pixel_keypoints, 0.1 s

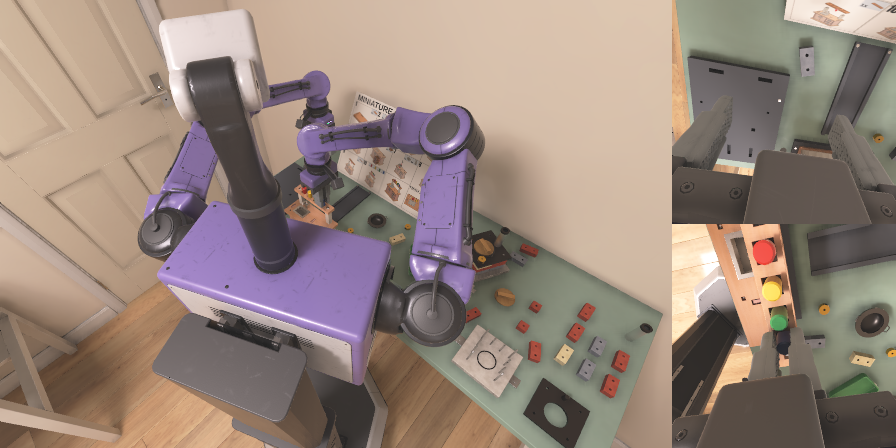R -40 -69 953, 4 62 78, 70 -58 42, 14. L -49 -270 1119, 5 62 78, 72 52 -46, 94. Base. Camera 865, -5 -63 -78

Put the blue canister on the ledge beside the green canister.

R482416500480469498490457502 L481333500497390500473370500 B500500500
